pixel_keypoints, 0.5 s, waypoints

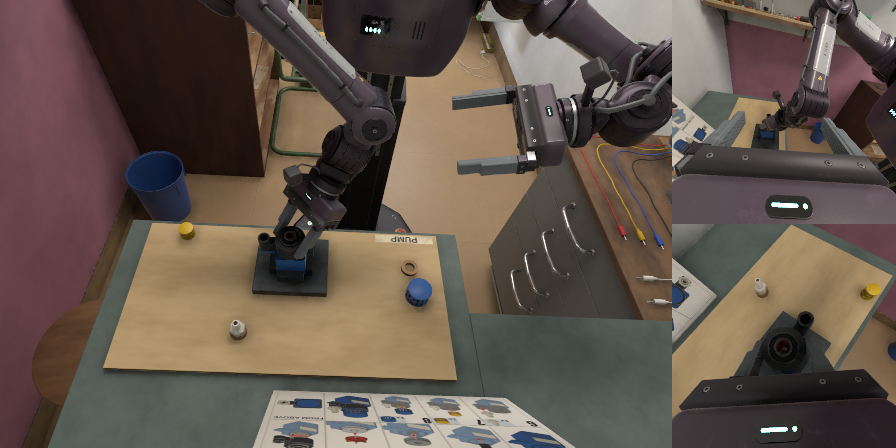R -87 32 791, -50 76 41, -64 -65 42, 57. L 180 -128 585, -97 5 25, 8 -86 50, 110. Base. Camera 783, 6 -58 -81

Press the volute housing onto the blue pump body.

R485452506469549503441503509 L718349501622315501629418500 B499500500
